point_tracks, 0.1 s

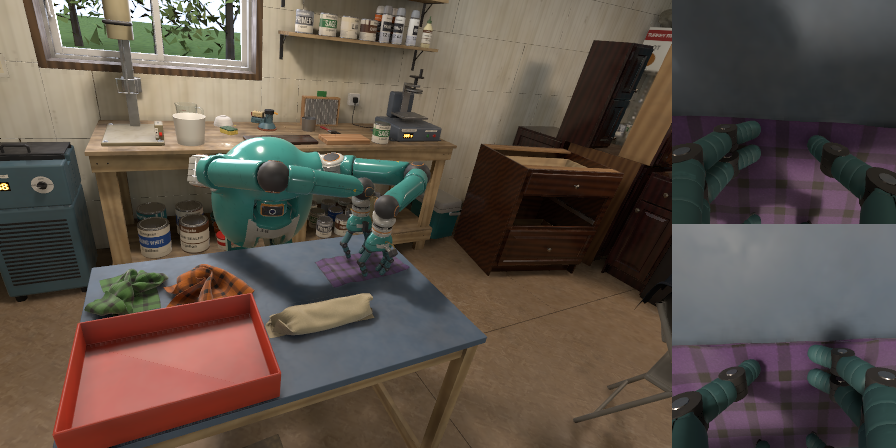R 69 100 1282, -8 91 41, 88 -13 46, 40, tips 0 -29 146, 12 28 147, -12 28 146. L 120 152 1198, -12 86 50, -89 13 -45, 40, tips 0 29 146, 12 -28 147, -12 -28 147. Base. Camera 689, 11 -88 -46
0: (358.5, 220.2, 1.233)
1: (347.3, 253.2, 1.268)
2: (362.2, 250.3, 1.296)
3: (0.000, -0.029, 0.146)
4: (0.012, 0.028, 0.147)
5: (-0.012, 0.028, 0.146)
10: (378.6, 238.8, 1.138)
11: (364.0, 271.6, 1.185)
12: (379.6, 268.1, 1.211)
13: (0.000, 0.029, 0.146)
14: (0.012, -0.028, 0.147)
15: (-0.012, -0.028, 0.147)
base: (0.000, 0.000, 0.000)

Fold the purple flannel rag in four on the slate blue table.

0: (358.6, 220.9, 1.234)
1: (347.5, 253.8, 1.268)
2: (362.3, 251.0, 1.296)
3: (0.000, -0.030, 0.146)
10: (378.5, 239.4, 1.139)
11: (363.9, 272.1, 1.186)
12: (379.4, 268.7, 1.212)
13: (0.000, 0.029, 0.145)
